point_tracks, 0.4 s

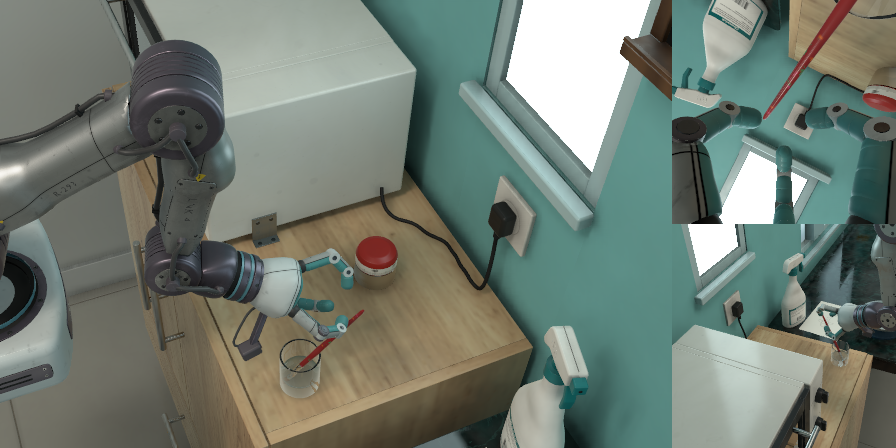R 9 101 1120, 85 27 44, -13 -72 68, 40, tips 0 -27 111, 23 13 111, -23 13 111. Camera 1030, 4 -69 -72
0: (256.8, 280.5, 1.067)
1: (345.6, 322.6, 1.100)
2: (339.3, 285.4, 1.140)
3: (0.000, -0.027, 0.111)
4: (0.023, 0.013, 0.111)
5: (-0.023, 0.013, 0.111)

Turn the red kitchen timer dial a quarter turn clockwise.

0: (263.0, 243.6, 1.073)
1: (349.5, 287.9, 1.115)
2: (328.1, 252.5, 1.171)
3: (0.000, -0.034, 0.115)
4: (0.031, 0.018, 0.117)
5: (-0.031, 0.018, 0.117)
